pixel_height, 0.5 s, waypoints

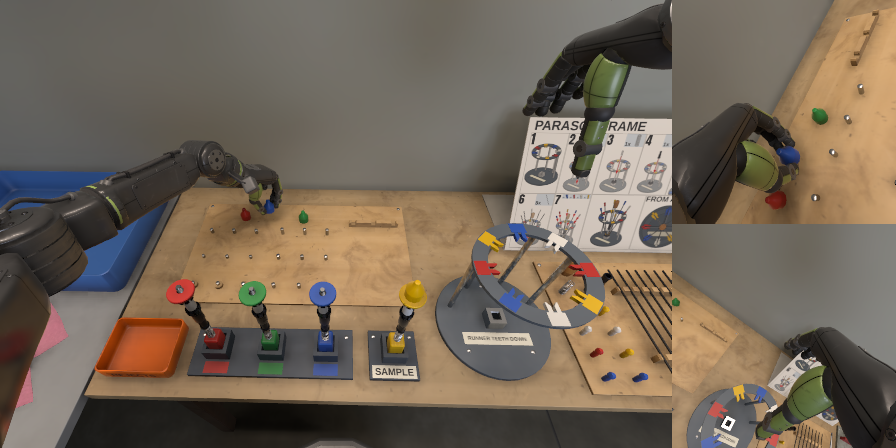R 252 209 321, 0 100 0, 0 0 100, 96, tips 15 -12 123, 21 106 124, 4 106 125, -13 107 122, -28 104 102. L -164 563 550, 2 100 -2, -61 0 -79, 17, tips 15 -30 124, 24 -62 126, 6 -61 125, -10 -40 60, -21 -39 55. Base. Head 0 49. Camera 621, 0 75 66, 100 0 0

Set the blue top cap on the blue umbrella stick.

R556132412500500500500 L278188160497479494485t502485496i498509497m499506497r499498497l500498497 B500500500
